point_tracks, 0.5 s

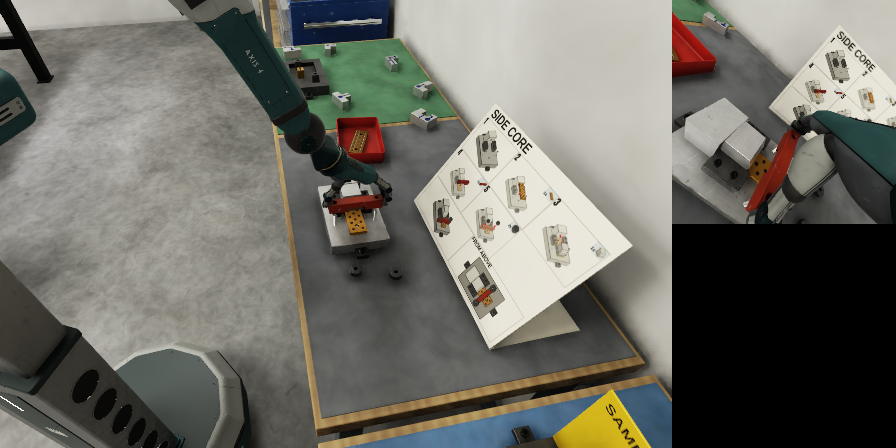R 44 -51 906, -4 67 74, 98 -11 15, 96, tips 16 -20 118, 21 114 118, 4 114 121. Base. Camera 710, 0 -69 -72
0: (359.0, 159.0, 0.817)
1: (329.4, 203.3, 0.897)
2: (379.3, 198.1, 0.914)
3: (0.016, -0.020, 0.118)
4: (0.021, 0.114, 0.118)
5: (0.004, 0.114, 0.121)
base: (0.000, 0.000, 0.000)

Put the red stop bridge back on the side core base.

0: (359.1, 162.1, 0.820)
1: (330.2, 206.1, 0.901)
2: (379.9, 200.5, 0.918)
3: (0.015, 0.008, 0.124)
4: (0.021, 0.097, 0.123)
5: (0.004, 0.099, 0.124)
